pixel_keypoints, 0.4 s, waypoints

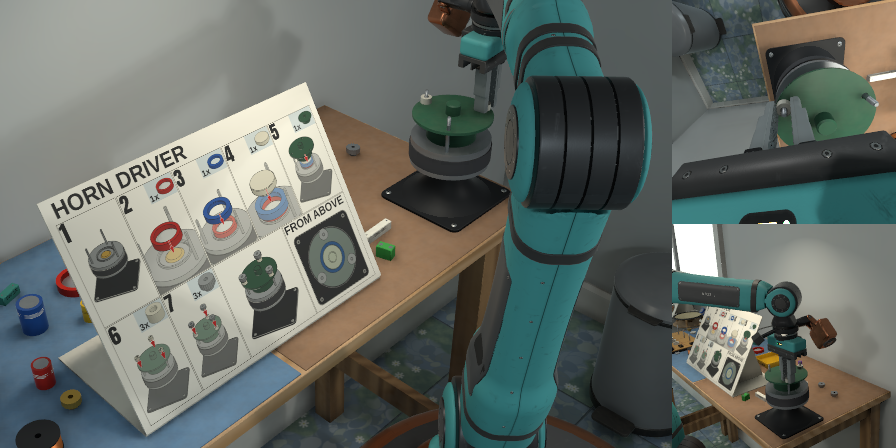R 236 -193 1401, 1 82 58, -62 45 -64, 17. Base. Camera 818, 0 -82 -58

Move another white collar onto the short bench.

R657185489654289488644298491 B500500500
